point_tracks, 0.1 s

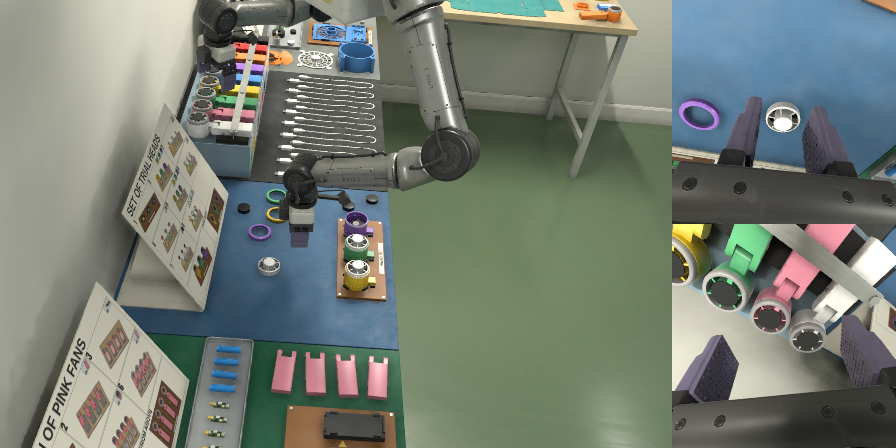R -313 -385 1881, -14 72 68, 66 58 -48, 94. L -86 26 1659, -9 76 64, 10 64 -76, 40. Base. Camera 1182, 9 -76 -64
0: (216.3, 34.0, 1.800)
1: (202.5, 65.1, 1.908)
2: (227.9, 86.0, 1.854)
10: (300.8, 192.9, 1.583)
11: (298.6, 242.7, 1.637)
12: (297.1, 225.8, 1.682)
base: (0.000, 0.000, 0.000)

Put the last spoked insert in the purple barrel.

0: (216.3, 34.0, 1.800)
1: (202.6, 65.2, 1.908)
2: (228.0, 86.0, 1.854)
10: (279.2, 198.8, 1.578)
11: (277.1, 248.6, 1.632)
12: (277.3, 231.4, 1.677)
